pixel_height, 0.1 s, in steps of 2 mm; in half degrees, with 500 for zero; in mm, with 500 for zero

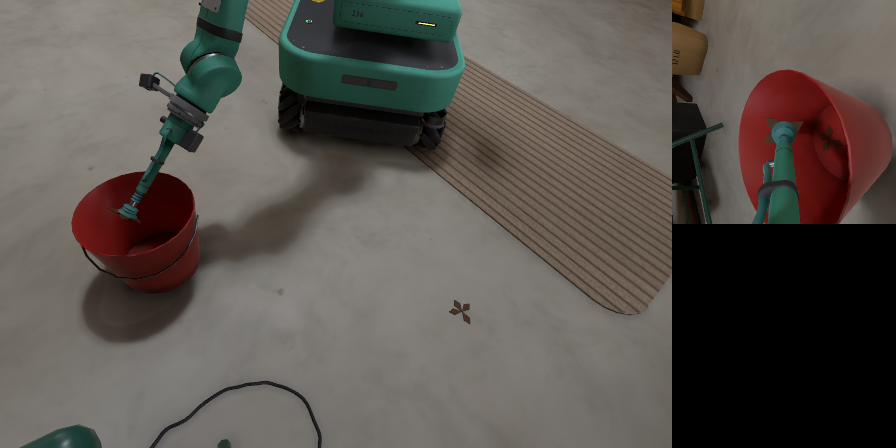R -329 534 411, -47 63 -62, 3 71 70, 0. Camera 685, 8 78 62, 99 -10 0

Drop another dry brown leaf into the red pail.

R125215075500500500540
